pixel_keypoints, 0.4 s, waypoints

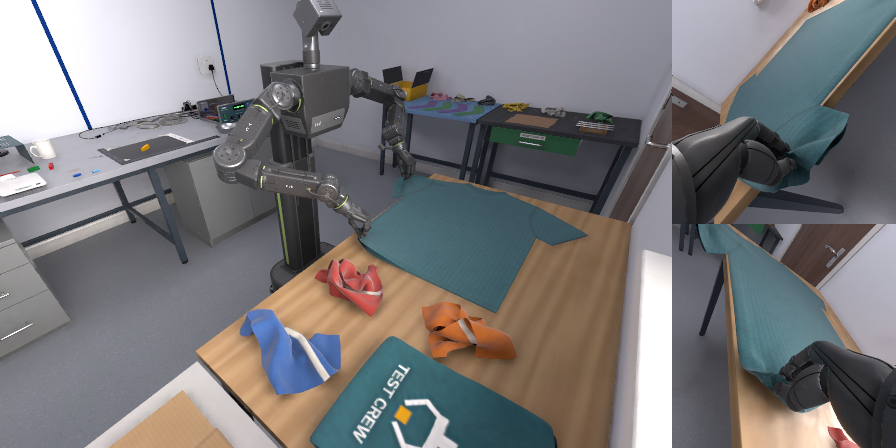R 75 27 1059, 3 84 54, 100 -7 6, 0, tips 15 39 102, 17 51 106, 4 48 105, -11 44 103, -23 45 92. L 306 -210 1411, 3 84 54, -64 -40 66, 0, tips 16 -38 102, 19 -50 106, 6 -45 104, -11 -41 102, -23 -43 92. Base. Camera 1412, -3 -84 -54

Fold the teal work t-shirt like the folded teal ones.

R519461507515509507521508507t504531478i499475488m500488494r500499499l500500500 L568388505562426505566428505t503467476i497526487m498510494r500500500l500500500 B500500500
